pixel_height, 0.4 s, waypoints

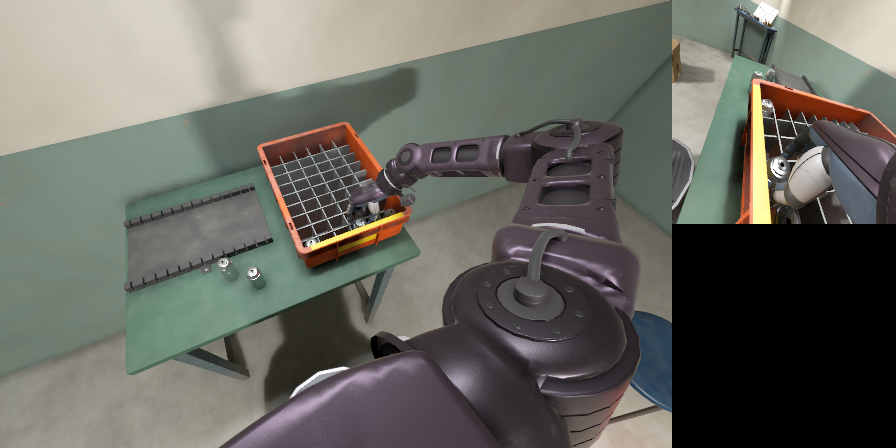R 61 573 390, -3 97 -25, -99 1 17, 17, tips 13 18 105, 13 59 105, 6 37 53, -8 35 47, -18 35 43. Base. Head -33 56. Camera 663, 0 83 56, 100 0 0

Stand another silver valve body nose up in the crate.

R359224079500500500485t502522494i503480493m500500500r500499501l501499501 B500500500 E501500
